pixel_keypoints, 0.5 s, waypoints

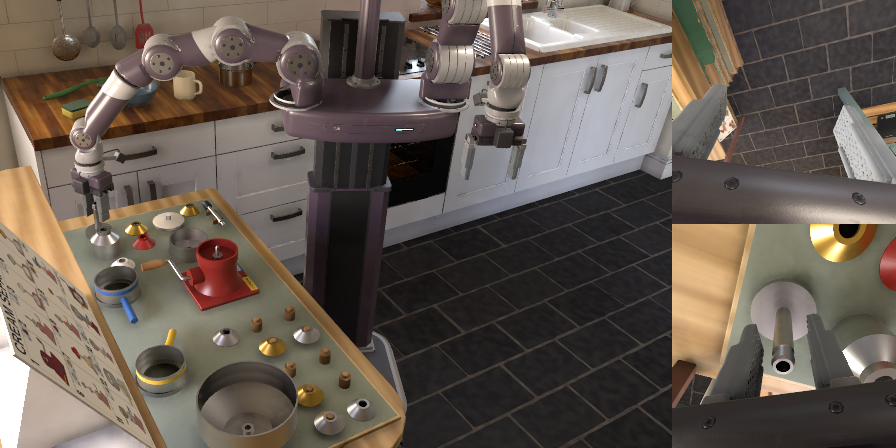R -618 -28 1734, -7 85 53, 88 30 -37, 40. L 328 -111 1436, -6 84 53, 99 -1 14, 94. Base. Camera 1012, 6 -84 -53

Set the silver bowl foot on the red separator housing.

R256423501257481498266486504 L662344500 B500500500
